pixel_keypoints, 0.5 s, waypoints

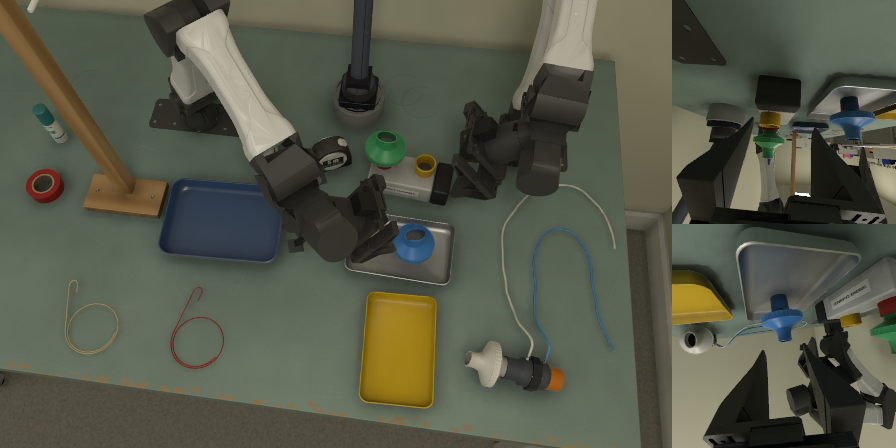R 78 19 964, 83 7 55, -20 -88 43, 48. L 211 -82 1027, -70 17 70, -27 84 -47, 75. Camera 982, -2 -42 -91

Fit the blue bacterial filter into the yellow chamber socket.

R518508533583541531573489528 L668421552603473551612405543
